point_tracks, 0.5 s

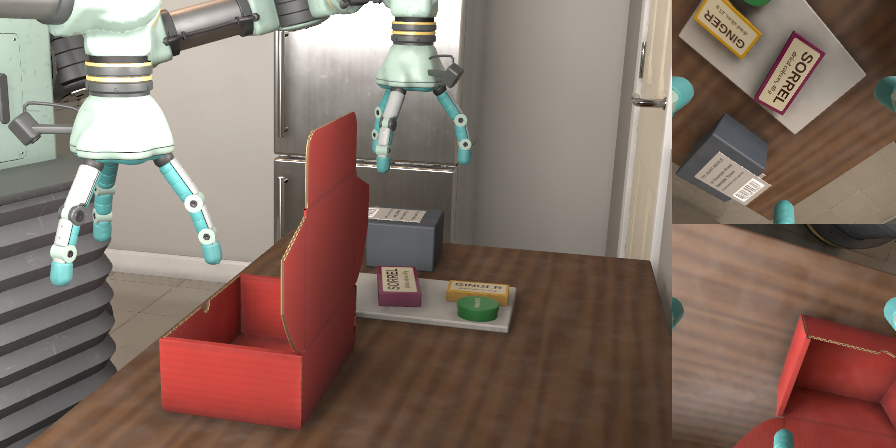R -201 24 856, -2 97 25, 50 -21 84, 142, tips 0 -82 147, 71 41 147, -71 41 147. L 100 -96 1230, -2 97 25, -50 21 -84, 135, tips 0 75 147, 65 -38 147, -65 -38 147. Base. Camera 1205, 2 -97 -25
0: (120.3, 123.6, 0.826)
1: (61.6, 269.7, 0.788)
2: (179.9, 230.0, 0.925)
3: (0.000, -0.082, 0.147)
4: (0.071, 0.041, 0.147)
5: (-0.071, 0.041, 0.147)
10: (411.4, 64.6, 1.200)
11: (382.2, 161.4, 1.165)
12: (430.8, 145.3, 1.295)
13: (0.000, 0.075, 0.147)
14: (0.065, -0.038, 0.147)
15: (-0.065, -0.038, 0.147)
base: (0.000, 0.000, 0.000)

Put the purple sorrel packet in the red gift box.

0: (120.9, 123.8, 0.826)
1: (62.1, 269.9, 0.788)
2: (180.3, 230.2, 0.925)
10: (398.7, 135.4, 1.226)
11: (374.0, 229.6, 1.203)
12: (414.9, 211.4, 1.309)
13: (0.000, 0.062, 0.147)
14: (0.053, -0.031, 0.147)
15: (-0.053, -0.031, 0.147)
